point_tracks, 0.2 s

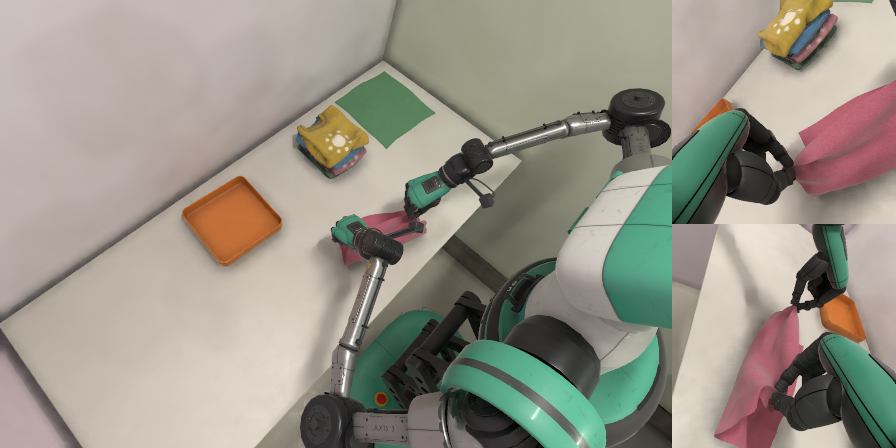R 205 -24 1030, -10 46 88, -93 26 -24, 0, tips 15 40 123, 17 54 124, 6 45 63, -10 43 56, -22 42 51. L 39 48 989, -9 47 88, 46 80 -38, 0, tips 14 -42 123, 17 -54 124, 7 -45 63, -10 -43 56, -22 -42 51. Base. Camera 992, 10 -46 -88
0: (427.9, 189.5, 0.924)
1: (416.9, 212.9, 1.032)
2: (410.2, 214.9, 1.027)
3: (0.015, 0.040, 0.123)
4: (0.017, 0.054, 0.124)
5: (0.006, 0.045, 0.063)
6: (-0.010, 0.043, 0.056)
7: (-0.022, 0.042, 0.051)
10: (357.5, 219.4, 0.883)
11: (352.6, 245.4, 0.985)
12: (348.8, 238.9, 0.992)
13: (0.014, -0.042, 0.123)
14: (0.017, -0.054, 0.124)
15: (0.007, -0.045, 0.063)
16: (-0.010, -0.043, 0.056)
17: (-0.022, -0.042, 0.051)
base: (0.000, 0.000, 0.000)

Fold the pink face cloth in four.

0: (424.8, 188.2, 0.936)
1: (414.2, 211.5, 1.044)
2: (407.5, 213.4, 1.040)
3: (0.018, 0.066, 0.110)
4: (0.021, 0.029, 0.111)
5: (0.006, 0.044, 0.063)
10: (355.6, 218.3, 0.893)
11: (350.9, 244.1, 0.995)
12: (347.2, 237.6, 1.003)
13: (0.019, -0.067, 0.111)
14: (0.021, -0.029, 0.111)
17: (-0.022, -0.042, 0.052)
